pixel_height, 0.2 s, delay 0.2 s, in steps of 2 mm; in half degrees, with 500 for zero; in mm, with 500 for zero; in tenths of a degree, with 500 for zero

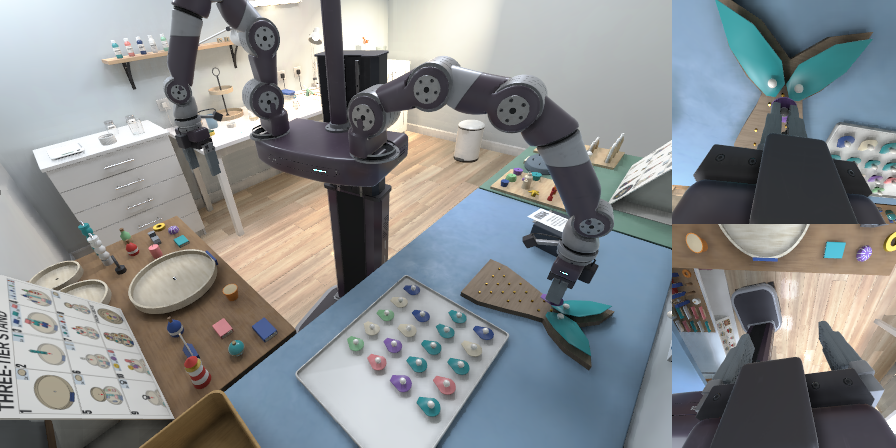R -433 389 884, 0 100 0, -83 0 56, 94. L 478 616 514, 0 100 -1, -71 -1 -70, 12. Base. Camera 1489, -4 58 81, 100 8 0

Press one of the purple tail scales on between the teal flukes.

R203166550 L556295435500501499488 B500500500
